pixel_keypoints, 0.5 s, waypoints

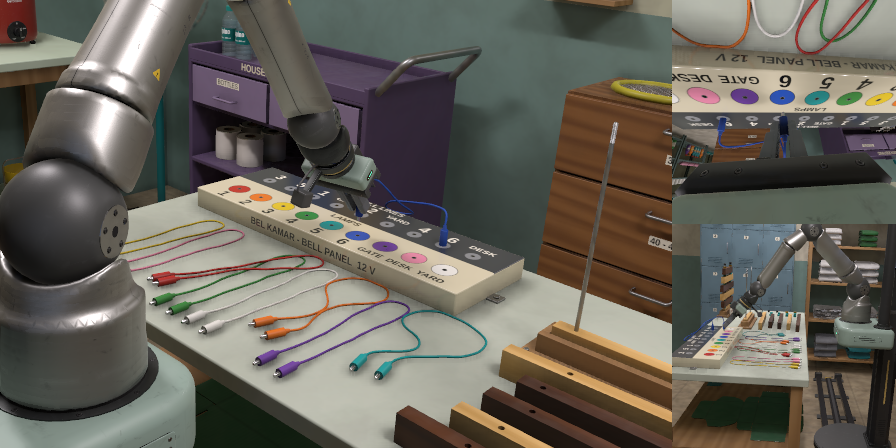R 36 -34 1362, 31 51 80, -85 -24 47, 11. Camera 573, 6 -93 -37

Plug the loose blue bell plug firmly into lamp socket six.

R499420504526482506516477502
